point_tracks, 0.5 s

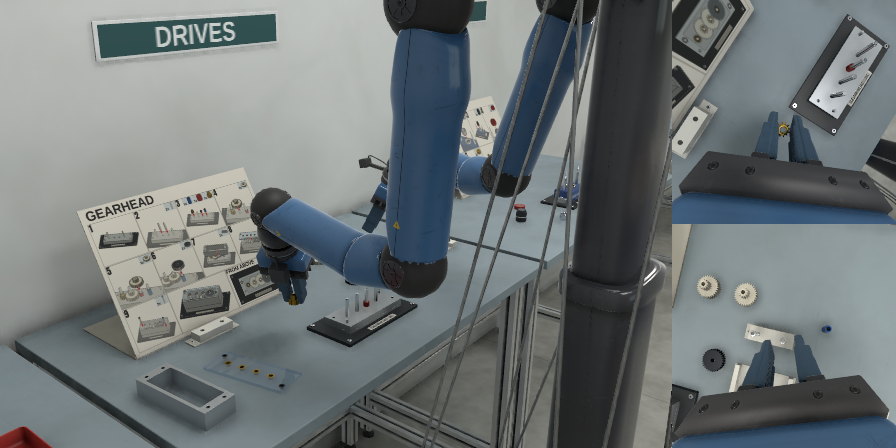R 88 1 1764, -40 80 43, 31 -33 89, 30. L -81 137 1373, 14 73 67, 95 9 -30, 19. Base. Camera 677, -1 -94 -33
0: (390.7, 184.0, 1.712)
1: (367.2, 226.8, 1.742)
2: (372.4, 220.3, 1.786)
10: (282.1, 249.6, 1.293)
11: (303.0, 294.0, 1.367)
12: (284.6, 291.6, 1.379)
base: (0.000, 0.000, 0.000)

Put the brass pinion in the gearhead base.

0: (391.4, 185.8, 1.779)
1: (365.7, 223.0, 1.824)
2: (375.3, 217.6, 1.864)
10: (323.3, 240.2, 1.325)
11: (348.3, 283.1, 1.393)
12: (336.7, 279.4, 1.411)
